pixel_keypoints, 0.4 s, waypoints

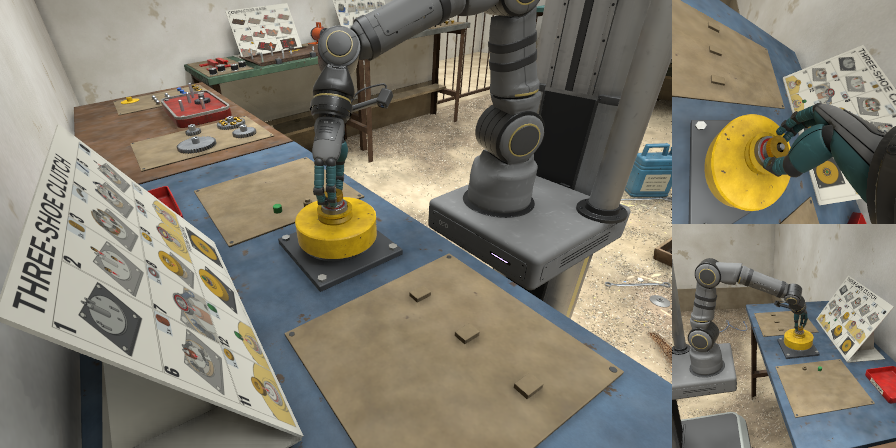R -3 -50 628, 7 83 55, -31 54 -78, 35, tips 13 16 104, 20 64 106, 6 63 105. Base. Camera 405, -8 -84 -54

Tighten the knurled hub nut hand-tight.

R489343501486444494508461504t500500500i500500500
